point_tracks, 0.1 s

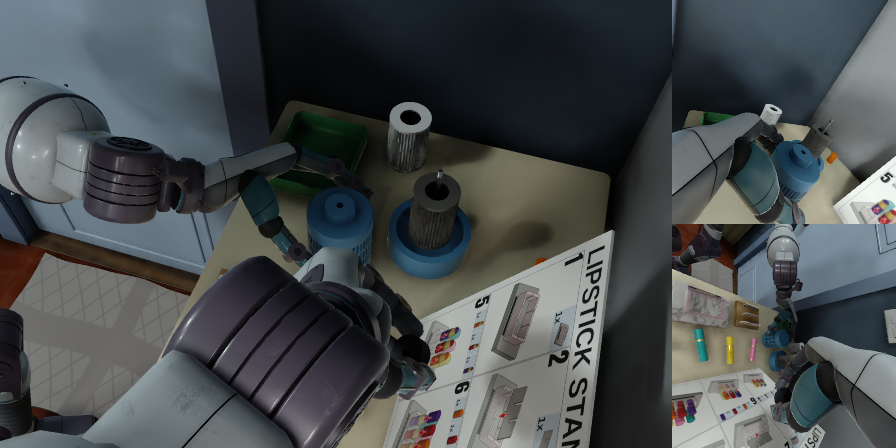R 55 104 572, 62 42 66, -33 -63 71, 20, tips 21 38 153, 34 78 154, 9 79 154. L -6 2 883, 75 64 19, -49 72 -49, 98, tips 21 1 153, 34 -118 155, 10 -117 155. Base. Camera 785, 0 -57 -82
0: (307.5, 299.3, 0.492)
1: (413.6, 371.7, 0.558)
2: (393.9, 333.8, 0.586)
3: (0.021, 0.038, 0.153)
4: (0.034, 0.078, 0.154)
5: (0.009, 0.079, 0.154)
10: (255.7, 161.3, 0.860)
11: (305.8, 260.4, 0.854)
12: (352.8, 191.6, 0.912)
13: (0.021, 0.001, 0.153)
14: (0.034, -0.118, 0.155)
15: (0.010, -0.117, 0.155)
base: (0.000, 0.000, 0.000)

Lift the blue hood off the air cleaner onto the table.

0: (306.8, 298.7, 0.492)
1: (409.3, 363.8, 0.563)
2: (397.0, 340.2, 0.581)
3: (0.022, 0.052, 0.149)
4: (0.032, 0.070, 0.152)
5: (0.009, 0.073, 0.152)
10: (236.7, 142.7, 0.850)
11: (285.8, 245.1, 0.843)
12: (337.4, 172.4, 0.904)
13: (0.021, 0.005, 0.153)
14: (0.034, -0.120, 0.155)
15: (0.010, -0.121, 0.155)
